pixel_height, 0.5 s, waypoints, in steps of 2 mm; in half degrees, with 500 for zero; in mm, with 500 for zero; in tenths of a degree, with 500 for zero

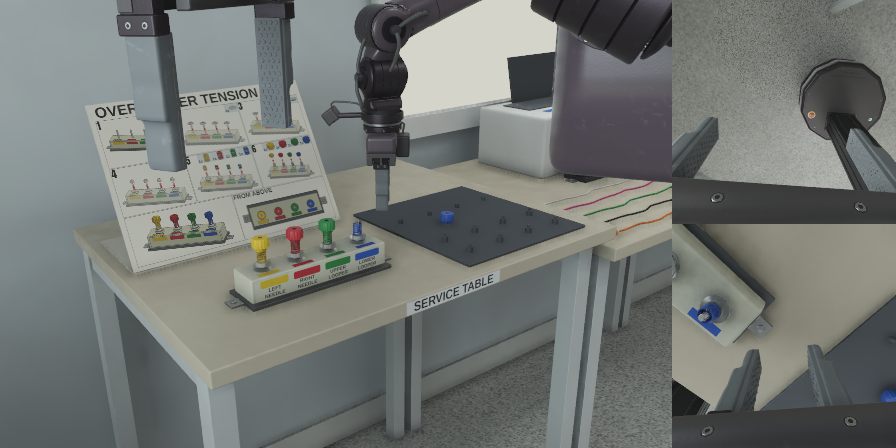R 70 359 1102, 0 100 0, 11 1 99, 39. L -71 87 423, 0 100 0, 44 0 90, 110. Base. Camera 1308, -1 34 94, 100 3 0

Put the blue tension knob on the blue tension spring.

R440199454501465500500 L227126611500500500500 B500500500
